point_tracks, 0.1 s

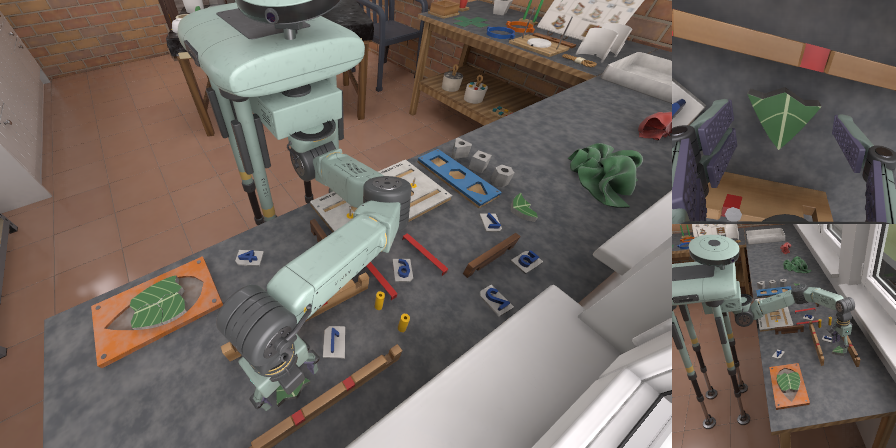R -86 278 541, 2 66 75, -72 53 -45, 83. Base. Camera 638, -2 -66 -75
0: (274.7, 358.0, 0.451)
1: (308.1, 358.9, 0.564)
2: (262.1, 403.5, 0.518)
base: (0.000, 0.000, 0.000)

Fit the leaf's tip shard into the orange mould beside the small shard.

0: (274.9, 358.4, 0.452)
1: (308.2, 359.3, 0.565)
2: (262.3, 403.7, 0.519)
